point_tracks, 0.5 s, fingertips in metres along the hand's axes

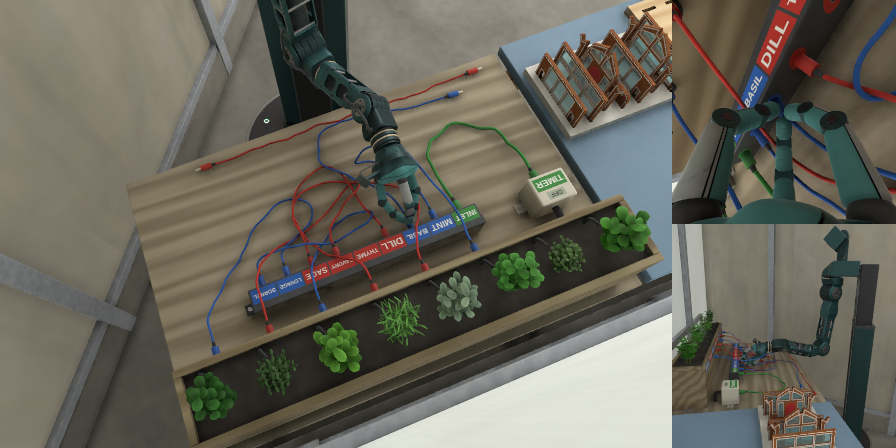R 153 -18 1089, 28 89 35, -19 -30 93, 6, tips 0 -15 152, 8 5 152, -9 5 152. Base. Camera 1057, -4 -36 -93
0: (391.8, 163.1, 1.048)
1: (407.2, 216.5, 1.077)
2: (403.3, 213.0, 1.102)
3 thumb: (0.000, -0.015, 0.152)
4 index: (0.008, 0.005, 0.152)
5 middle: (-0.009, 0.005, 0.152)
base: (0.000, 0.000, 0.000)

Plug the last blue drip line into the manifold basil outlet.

0: (391.2, 161.4, 1.049)
1: (406.2, 214.4, 1.081)
2: (403.3, 211.9, 1.100)
4 index: (-0.004, -0.002, 0.144)
5 middle: (0.004, -0.002, 0.144)
